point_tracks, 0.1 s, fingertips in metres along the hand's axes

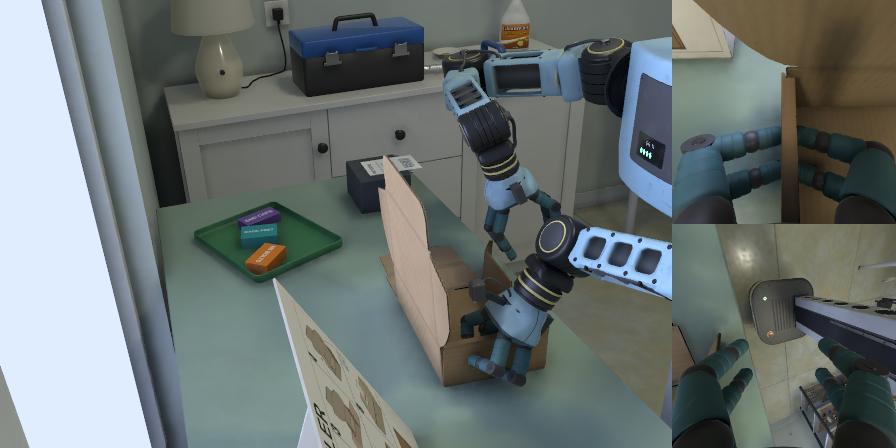R 335 21 1214, 44 80 40, 88 -47 -3, 72, tips 18 -45 132, 19 44 132, -19 44 132, -19 -44 132. L 191 207 976, -51 81 29, -19 -44 88, 4, tips 19 12 106, 19 -7 105, -19 -7 105, -19 13 105. Base. Camera 661, -6 -88 -46
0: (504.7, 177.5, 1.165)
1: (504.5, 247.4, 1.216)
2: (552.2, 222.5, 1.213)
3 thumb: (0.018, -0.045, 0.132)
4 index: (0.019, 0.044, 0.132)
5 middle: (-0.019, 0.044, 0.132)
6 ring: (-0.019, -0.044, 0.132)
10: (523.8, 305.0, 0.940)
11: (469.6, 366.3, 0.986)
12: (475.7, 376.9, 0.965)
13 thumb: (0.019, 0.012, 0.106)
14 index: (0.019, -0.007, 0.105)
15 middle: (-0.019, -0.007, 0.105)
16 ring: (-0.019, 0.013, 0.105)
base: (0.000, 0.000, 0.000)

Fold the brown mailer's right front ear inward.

0: (485.4, 174.1, 1.183)
1: (485.3, 242.8, 1.233)
2: (530.8, 220.1, 1.231)
3 thumb: (0.018, -0.051, 0.131)
4 index: (0.019, 0.050, 0.131)
5 middle: (-0.019, 0.050, 0.131)
6 ring: (-0.019, -0.050, 0.131)
10: (523.7, 311.3, 0.949)
11: (468.0, 372.7, 0.988)
12: (473.5, 381.5, 0.971)
13 thumb: (0.019, 0.006, 0.101)
14 index: (0.019, 0.001, 0.098)
15 middle: (-0.019, 0.001, 0.098)
16 ring: (-0.019, 0.007, 0.099)
